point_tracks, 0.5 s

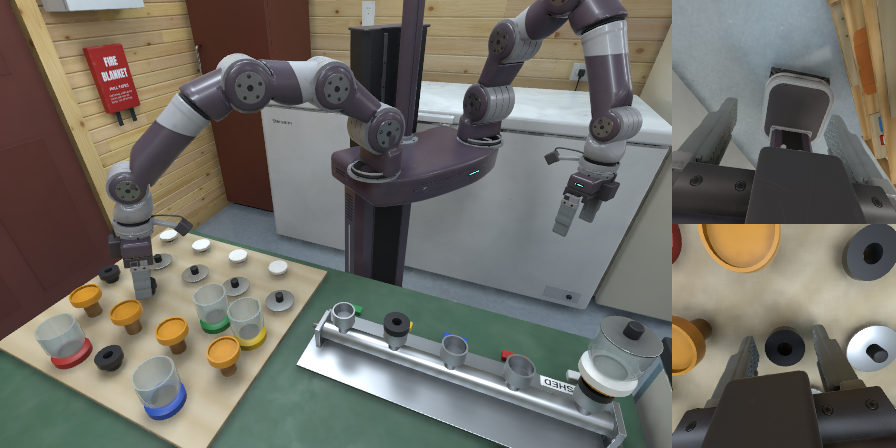R -401 121 735, -14 87 47, -45 -48 76, 59. L 541 -4 803, 2 84 55, -86 29 -42, 94. Base. Camera 537, -2 -84 -54
0: (134.6, 231.8, 0.678)
1: (142.8, 293.4, 0.705)
2: (141.5, 270.3, 0.765)
10: (593.4, 172.9, 0.737)
11: (558.5, 228.8, 0.778)
12: (587.2, 214.1, 0.827)
base: (0.000, 0.000, 0.000)

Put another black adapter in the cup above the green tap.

0: (134.6, 232.1, 0.678)
1: (142.6, 289.0, 0.716)
2: (141.8, 274.6, 0.753)
10: (593.5, 172.9, 0.737)
11: (558.5, 228.8, 0.778)
12: (587.2, 214.2, 0.827)
